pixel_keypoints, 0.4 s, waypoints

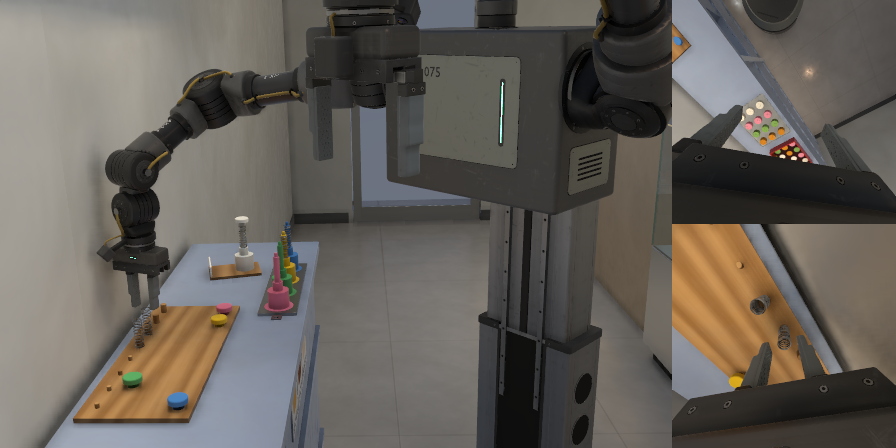R -404 165 1526, 2 96 28, -93 -9 36, 36. L 26 -67 702, 3 96 28, 66 19 -73, 110. Base. Camera 657, -3 -96 -28

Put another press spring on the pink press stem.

R306560508323642508301637508 L523206500 B500500500
